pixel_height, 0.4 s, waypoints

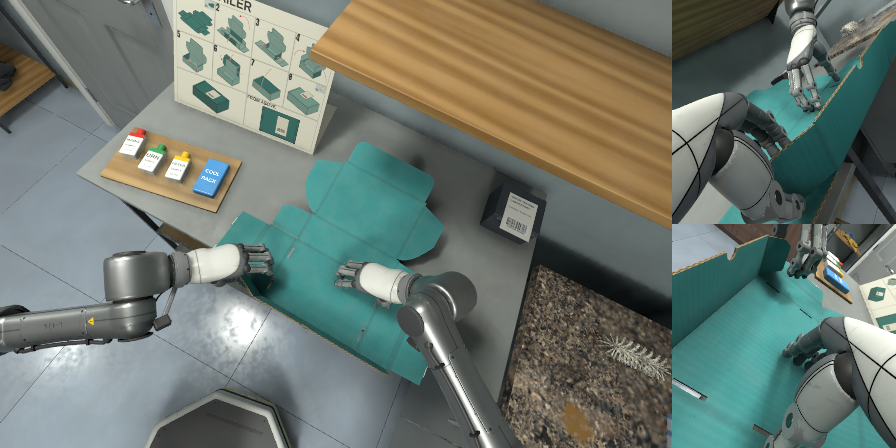R 149 721 143, -1 100 2, -87 -2 49, 104, tips 9 -10 133, 25 113 135, 6 113 135, -11 113 132. L -97 700 177, 42 90 13, -85 44 -30, 50, tips 13 -17 134, 25 -83 135, 6 -83 135, -11 -84 131. Base. Camera 738, 11 91 40, 99 -12 0

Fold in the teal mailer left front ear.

R361295005496499496500t500500500i500500500m503498501r500500499 L269269045497533499499t500499500i500500500m500500500r500500500 B500500500
